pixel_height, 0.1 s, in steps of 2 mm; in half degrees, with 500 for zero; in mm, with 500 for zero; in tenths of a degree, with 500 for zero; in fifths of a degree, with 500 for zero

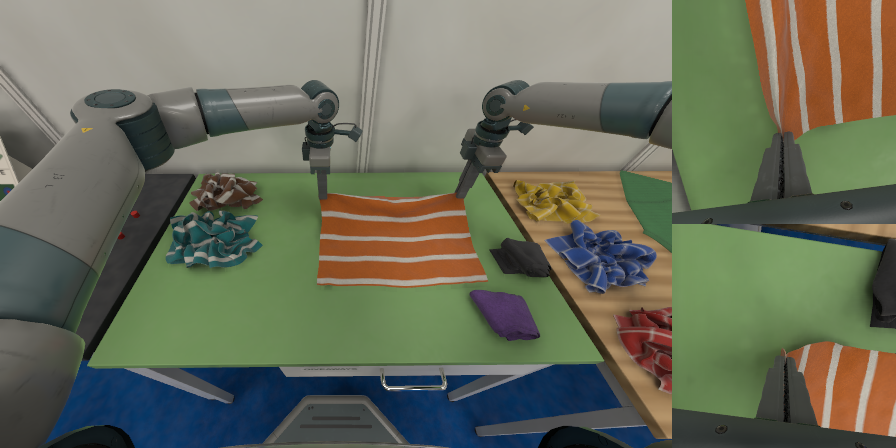R 363 481 550, 0 100 0, 0 0 -100, 3. L -38 481 547, 0 100 1, 1 1 -100, 3. Base. Head 0 48. Camera 1367, 0 75 67, 100 0 0

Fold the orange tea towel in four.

R460192443500500500499 L322193443500500500498 B500500500
